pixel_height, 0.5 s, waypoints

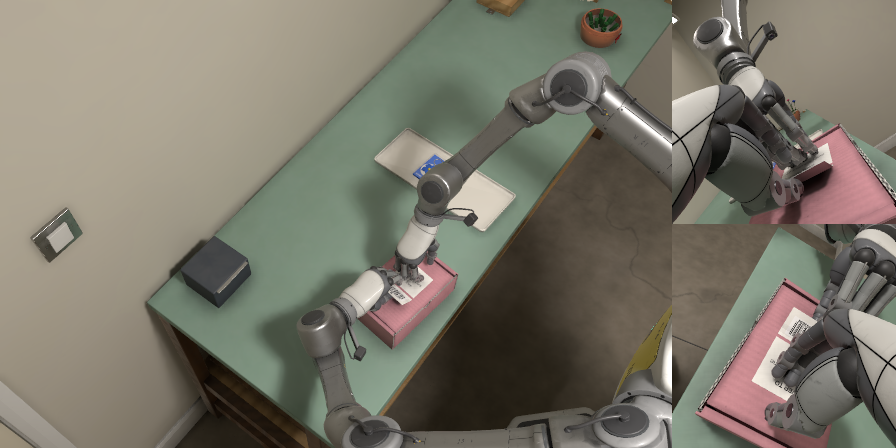R 166 1405 811, 22 97 9, -70 23 -68, 27, tips 15 30 134, 25 73 136, 7 73 135, -11 75 132. L 94 1396 752, 47 75 46, -52 66 -55, 11, tips 15 -30 134, 17 -67 135, 7 -47 75, -11 -44 69. Base. Camera 1500, -2 83 55, 100 3 0

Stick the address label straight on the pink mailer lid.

R425268082501500497505t500500499i500501500m500510504r500500500 L385292109500500500498t501497499i500500500m500500503r500500501 B500500500
